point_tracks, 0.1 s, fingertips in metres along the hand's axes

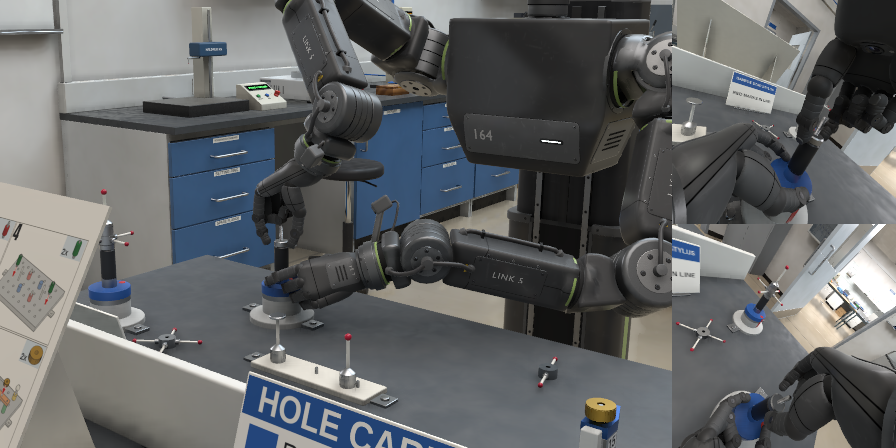R -78 20 1179, 0 97 24, -88 -12 46, 16, tips 13 19 104, 13 60 105, 6 36 61, -8 33 55, -18 33 50. L -69 79 1189, -65 24 72, 71 -14 68, 22, tips 18 -16 105, 18 -64 105, 5 -37 53, -8 -36 48, -18 -35 43. Base. Camera 416, 1 -97 -24
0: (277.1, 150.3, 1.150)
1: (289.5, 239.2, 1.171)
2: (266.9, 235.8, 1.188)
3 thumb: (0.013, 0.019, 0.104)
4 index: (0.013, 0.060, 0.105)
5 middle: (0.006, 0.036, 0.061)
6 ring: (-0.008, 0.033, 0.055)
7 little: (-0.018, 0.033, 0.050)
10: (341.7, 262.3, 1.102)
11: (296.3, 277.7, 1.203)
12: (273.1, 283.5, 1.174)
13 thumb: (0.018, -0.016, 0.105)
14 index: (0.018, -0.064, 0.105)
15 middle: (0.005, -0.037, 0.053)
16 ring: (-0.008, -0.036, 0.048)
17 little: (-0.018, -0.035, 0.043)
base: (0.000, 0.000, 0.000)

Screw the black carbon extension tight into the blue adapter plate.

0: (272.0, 129.8, 1.140)
1: (290.7, 220.4, 1.157)
2: (256.0, 216.2, 1.180)
3 thumb: (0.013, 0.007, 0.104)
4 index: (0.013, 0.072, 0.105)
5 middle: (0.006, 0.036, 0.062)
6 ring: (-0.008, 0.034, 0.055)
10: (339.2, 256.9, 1.101)
11: (295.2, 273.5, 1.203)
12: (271.6, 279.8, 1.174)
13 thumb: (0.013, -0.013, 0.105)
14 index: (0.015, -0.065, 0.105)
15 middle: (0.005, -0.036, 0.060)
16 ring: (-0.008, -0.035, 0.053)
17 little: (-0.018, -0.034, 0.047)
